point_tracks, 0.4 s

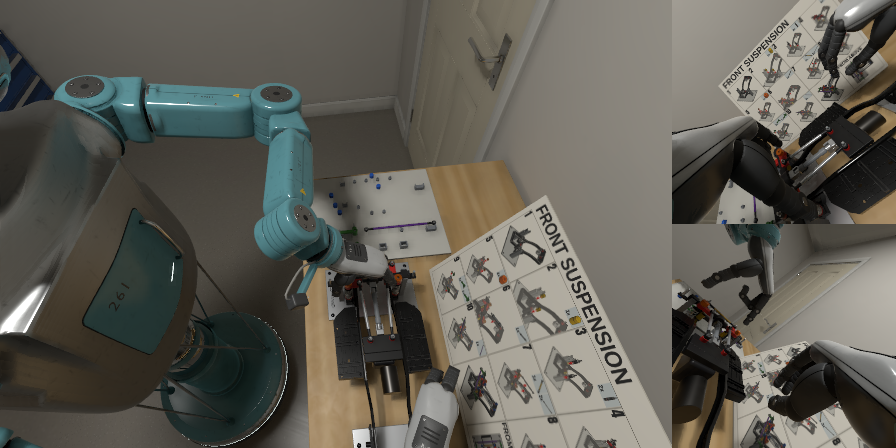R 159 255 526, 41 8 91, 28 -96 -4, 12, tips 15 33 124, 21 60 125, 4 60 125. L 51 113 620, 6 55 83, -99 14 -3, 61, tips 17 4 125, 14 -101 125, 6 -43 74. Base. Camera 732, -6 -55 -83
0: (425.1, 423.0, 0.417)
1: (435.3, 397.7, 0.527)
2: (441.4, 378.2, 0.526)
3: (0.015, 0.033, 0.124)
4: (0.021, 0.060, 0.125)
5: (0.004, 0.060, 0.125)
10: (363.8, 253.6, 0.520)
11: (340.9, 288.5, 0.618)
12: (384.8, 281.9, 0.621)
13: (0.017, 0.004, 0.125)
14: (0.014, -0.101, 0.125)
15: (0.006, -0.043, 0.074)
base: (0.000, 0.000, 0.000)

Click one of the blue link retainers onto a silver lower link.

0: (425.1, 423.0, 0.417)
1: (435.3, 397.7, 0.527)
2: (441.4, 378.3, 0.526)
4: (0.022, 0.060, 0.125)
10: (363.9, 252.9, 0.518)
11: (339.2, 288.3, 0.617)
12: (386.5, 281.2, 0.619)
13: (0.015, 0.005, 0.125)
14: (0.015, -0.102, 0.125)
